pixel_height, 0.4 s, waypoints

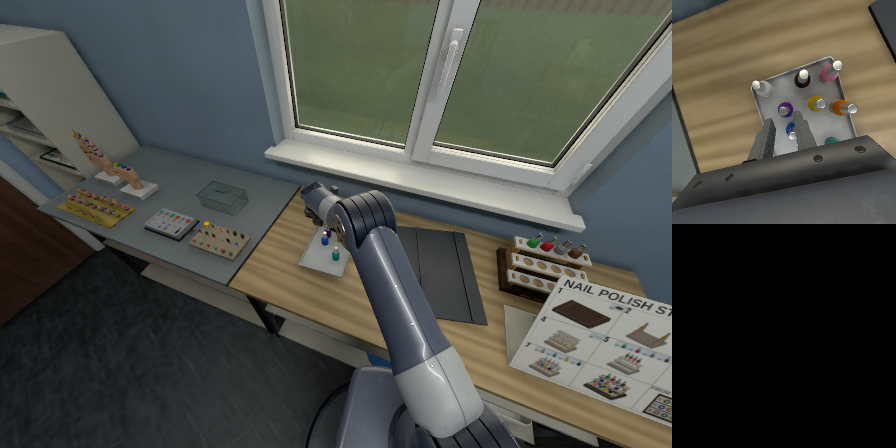R -39 709 630, 12 94 33, 93 0 -36, 28. Base. Camera 810, 0 75 66, 100 0 0

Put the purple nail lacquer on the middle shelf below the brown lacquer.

R326226065
